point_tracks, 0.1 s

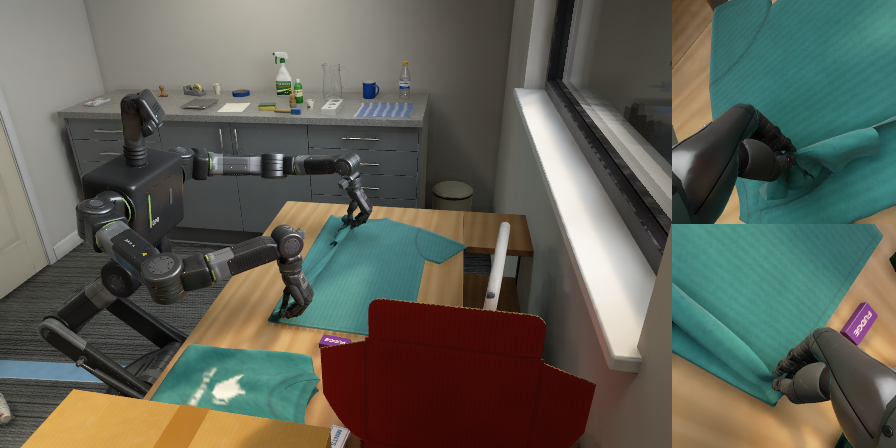R -135 232 1431, -51 70 50, 82 56 6, 0, tips 15 39 125, 21 53 126, 1 50 126, -13 47 121, -27 49 109. L 58 3 1836, -37 78 50, -90 -44 2, 0, tips 15 -38 125, 22 -50 126, 2 -47 125, -12 -47 122, -27 -49 110. Base. Camera 879, -4 -89 -45
0: (307.3, 279.2, 1.371)
1: (283.0, 305.4, 1.430)
2: (289.0, 309.4, 1.431)
3: (0.015, 0.039, 0.125)
4: (0.021, 0.053, 0.126)
5: (0.001, 0.050, 0.126)
6: (-0.013, 0.047, 0.121)
7: (-0.027, 0.049, 0.109)
10: (365.0, 196.4, 1.775)
11: (348.8, 222.5, 1.836)
12: (353.9, 225.0, 1.836)
13: (0.015, -0.038, 0.125)
14: (0.022, -0.050, 0.126)
15: (0.002, -0.047, 0.125)
16: (-0.012, -0.047, 0.122)
17: (-0.027, -0.049, 0.110)
base: (0.000, 0.000, 0.000)

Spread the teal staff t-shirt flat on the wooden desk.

0: (308.3, 280.0, 1.372)
1: (283.6, 305.8, 1.431)
2: (289.6, 309.9, 1.432)
3: (0.021, 0.082, 0.100)
4: (0.019, 0.028, 0.114)
5: (0.005, 0.037, 0.119)
10: (365.7, 197.5, 1.776)
11: (349.4, 223.5, 1.837)
12: (354.6, 226.1, 1.837)
13: (0.021, -0.080, 0.101)
14: (0.018, -0.025, 0.112)
15: (0.005, -0.038, 0.119)
17: (-0.028, -0.050, 0.110)
